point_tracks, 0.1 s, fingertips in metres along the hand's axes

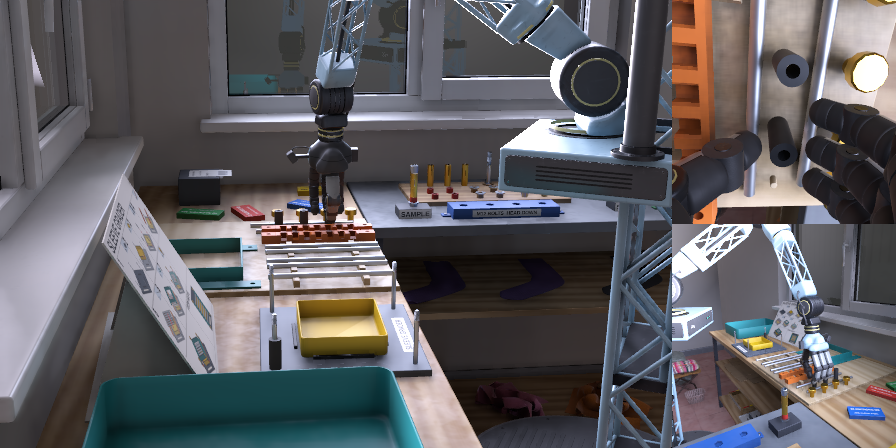R -16 -35 2168, -2 92 38, -15 -38 91, 33, tips 0 -29 176, 30 27 178, 0 27 178, -30 27 178. Base. Camera 627, 0 -96 -28
0: (329.1, 160.7, 2.122)
1: (329.9, 212.6, 2.144)
2: (326.7, 204.5, 2.192)
3 thumb: (0.000, -0.029, 0.176)
4 index: (0.030, 0.027, 0.178)
5 middle: (0.000, 0.027, 0.178)
6 ring: (-0.030, 0.027, 0.178)
base: (0.000, 0.000, 0.000)

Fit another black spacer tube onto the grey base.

0: (329.4, 161.5, 2.123)
1: (330.1, 213.4, 2.144)
2: (326.9, 205.2, 2.193)
3 thumb: (0.000, -0.030, 0.176)
4 index: (0.030, 0.026, 0.178)
5 middle: (0.000, 0.028, 0.178)
6 ring: (-0.030, 0.026, 0.178)
